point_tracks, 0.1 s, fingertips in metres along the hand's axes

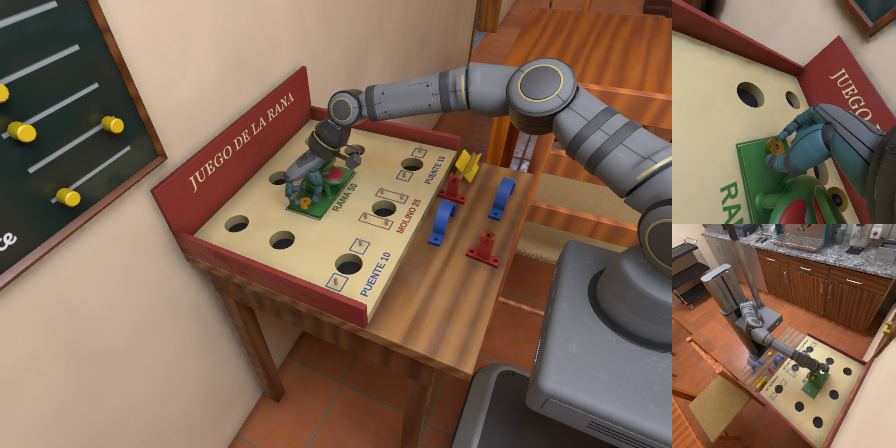R -65 -51 868, 7 71 71, -98 17 -7, 15, tips 13 19 104, 13 58 105, 6 36 61. Base. Camera 623, -8 -71 -70
0: (296.3, 151.1, 0.783)
1: (312.5, 197.1, 0.869)
2: (295.9, 199.8, 0.867)
3 thumb: (0.013, 0.019, 0.104)
4 index: (0.013, 0.058, 0.105)
5 middle: (0.006, 0.036, 0.061)
base: (0.000, 0.000, 0.000)

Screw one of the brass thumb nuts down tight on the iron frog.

0: (296.6, 153.7, 0.787)
1: (313.9, 199.0, 0.873)
2: (295.0, 202.2, 0.871)
3 thumb: (0.013, 0.017, 0.104)
4 index: (0.013, 0.063, 0.105)
5 middle: (0.005, 0.036, 0.062)
